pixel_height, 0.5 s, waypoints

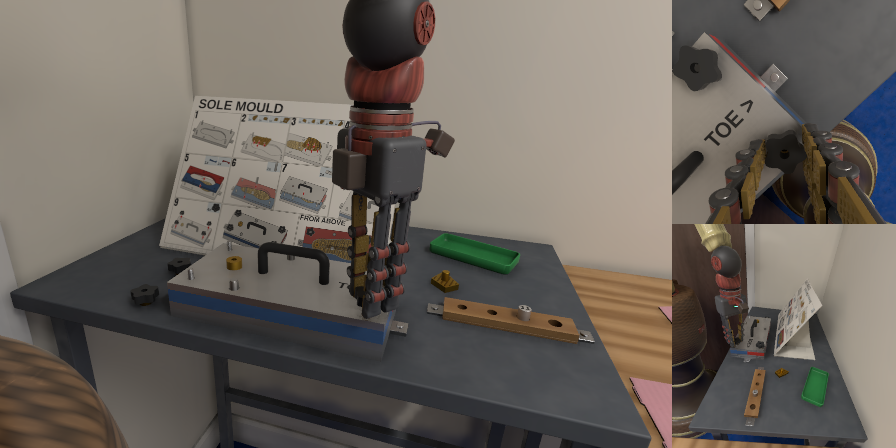R 47 236 422, 0 100 1, 51 0 -86, 33. Camera 320, 1 35 94, 100 -3 0

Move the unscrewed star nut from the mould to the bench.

R374272104500514500490
